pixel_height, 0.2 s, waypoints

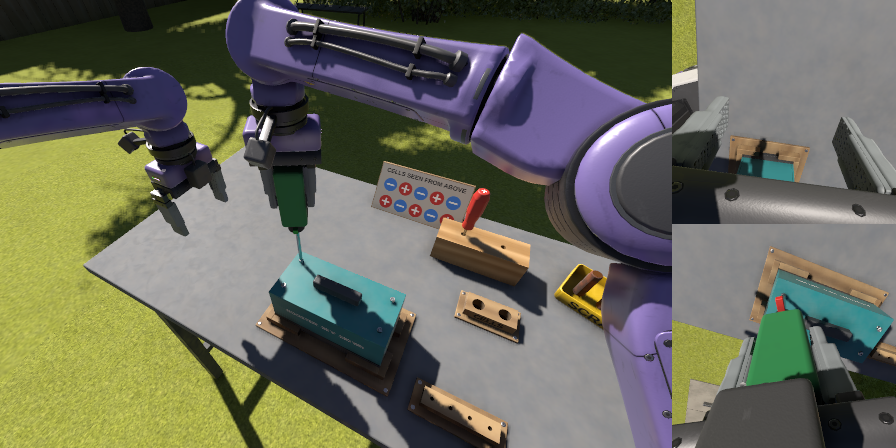R -68 302 357, 0 100 0, 100 0 5, 46. L -257 390 419, 0 100 0, 45 0 89, 94. Base. Head 3 45. Camera 572, 0 71 70, 100 0 0

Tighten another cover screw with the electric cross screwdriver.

R292199262500500500490 L200210182 B500500500
